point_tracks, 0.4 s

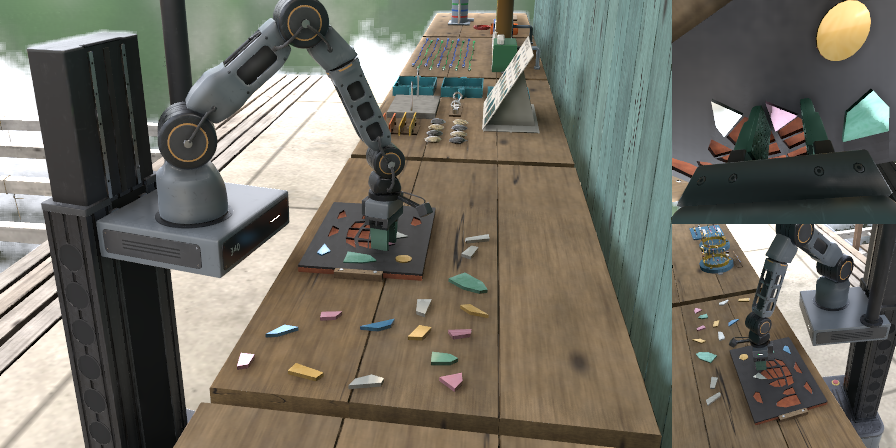R 106 36 1639, 1 93 38, -43 34 -84, 37. Base. Camera 1506, -2 -92 -38
0: (383.8, 188.0, 1.593)
1: (387.7, 234.6, 1.662)
2: (378.1, 243.9, 1.615)
base: (0.000, 0.000, 0.000)

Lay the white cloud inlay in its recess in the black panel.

0: (384.0, 185.5, 1.591)
1: (387.6, 232.5, 1.658)
2: (378.5, 241.3, 1.613)
